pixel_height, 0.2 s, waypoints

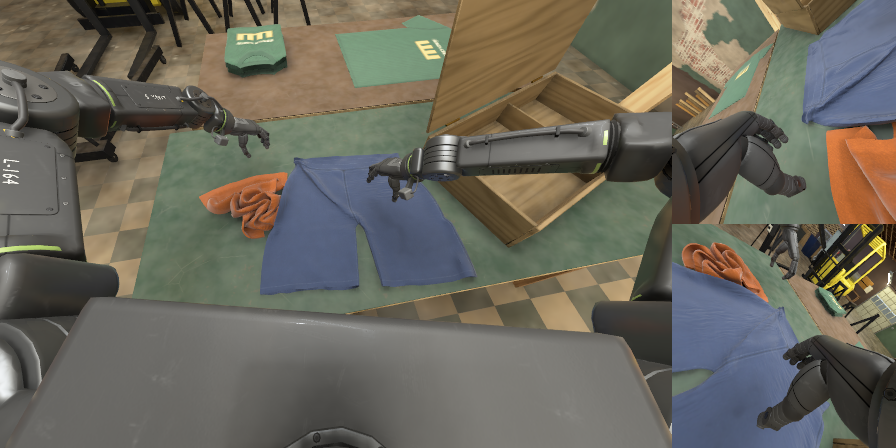R 124 486 362, 0 100 0, -66 0 75, 76, tips 12 -3 104, 18 85 105, 3 86 105, -10 86 102, -24 86 87. L -243 506 526, 0 100 0, -76 0 -65, 49, tips 13 -9 105, 18 -70 105, 3 -71 105, -11 -71 102, -23 -72 92. Base. Head 4 62. Camera 603, 0 89 47, 100 0 0

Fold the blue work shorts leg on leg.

R369197112500493500482t500506500i500488500m500488500r500489500l501494503 L260149095501498500492t500491499i500505500m500503500r500501500l500500500 B500500500 E497498
